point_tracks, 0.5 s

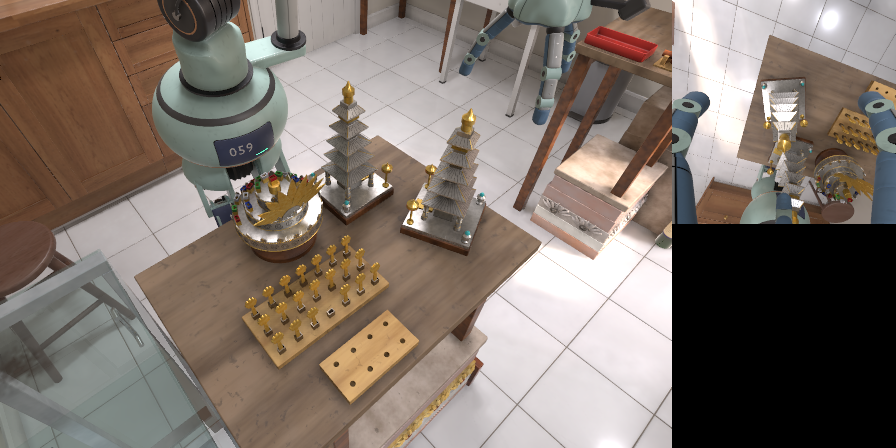R 266 -204 584, 3 65 76, -87 39 -30, 142, tips 0 -82 146, 71 41 146, -71 41 146. Base. Camera 655, -3 -65 -76
0: (553.2, -12.1, 0.493)
1: (562.2, 63.7, 0.608)
2: (478.2, 96.6, 0.560)
3: (0.000, -0.082, 0.146)
4: (0.071, 0.041, 0.146)
5: (-0.071, 0.041, 0.146)
base: (0.000, 0.000, 0.000)

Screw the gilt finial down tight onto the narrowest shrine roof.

done
